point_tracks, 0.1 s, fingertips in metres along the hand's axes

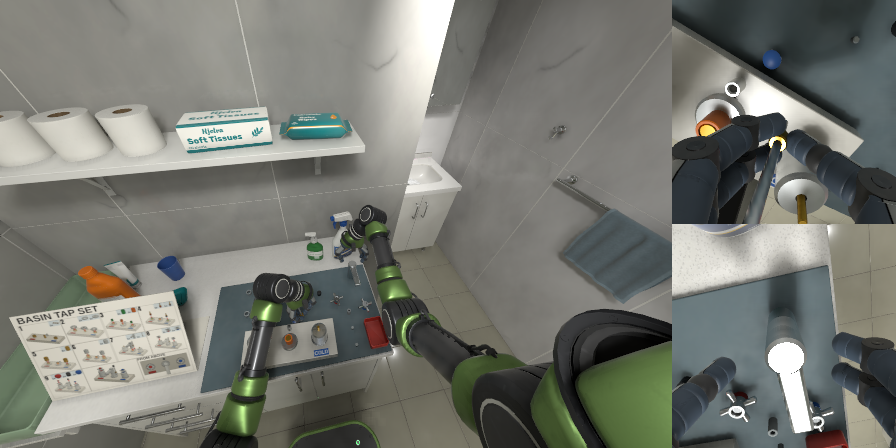R 66 143 930, 4 72 70, 100 -9 3, 66, tips 0 -43 145, 12 41 147, -12 41 146. L -115 306 767, -3 74 67, 82 -37 44, 0, tips 0 9 145, 12 -7 147, -12 -8 146. Base. Camera 1792, 0 -72 -69
0: (351.2, 238.2, 0.846)
1: (340.6, 258.5, 0.929)
2: (361.3, 256.6, 0.931)
3 thumb: (0.000, -0.043, 0.145)
4 index: (0.012, 0.041, 0.147)
5 middle: (-0.012, 0.041, 0.146)
10: (298.7, 293.8, 0.686)
11: (304.1, 310.8, 0.771)
12: (298.9, 313.9, 0.762)
13 thumb: (0.000, 0.009, 0.145)
14 index: (0.012, -0.007, 0.147)
15 middle: (-0.012, -0.008, 0.146)
base: (0.000, 0.000, 0.000)

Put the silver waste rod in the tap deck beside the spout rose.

0: (351.1, 238.2, 0.846)
1: (340.5, 258.5, 0.928)
2: (361.3, 256.6, 0.931)
5 middle: (-0.012, 0.042, 0.147)
10: (283.9, 300.8, 0.683)
11: (290.7, 317.2, 0.768)
12: (285.2, 320.3, 0.759)
13 thumb: (0.000, 0.003, 0.142)
14 index: (0.012, -0.001, 0.144)
15 middle: (-0.012, -0.003, 0.144)
